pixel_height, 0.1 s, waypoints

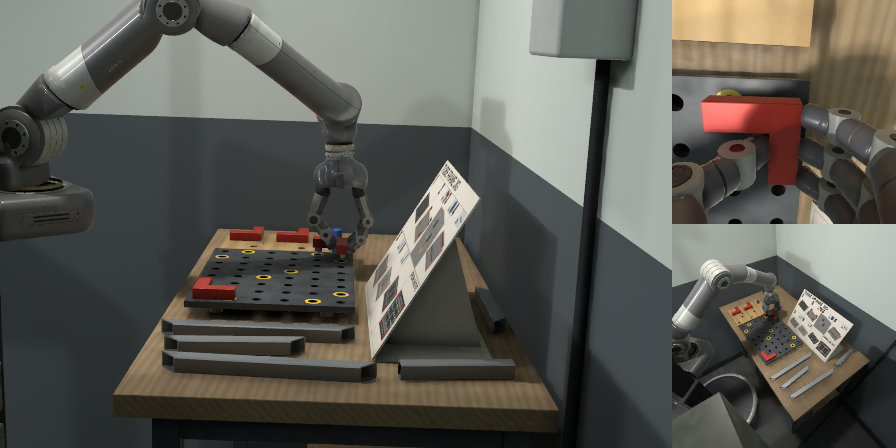R 28 423 1862, 6 100 1, 100 -6 -1, 19, tips 0 -22 175, 30 20 178, 0 20 178, -30 20 178. Base. Camera 483, 1 21 98, 100 -4 0

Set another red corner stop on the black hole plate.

R341241054500500500486t500522491i500488496m500488496r500487495 B499500500
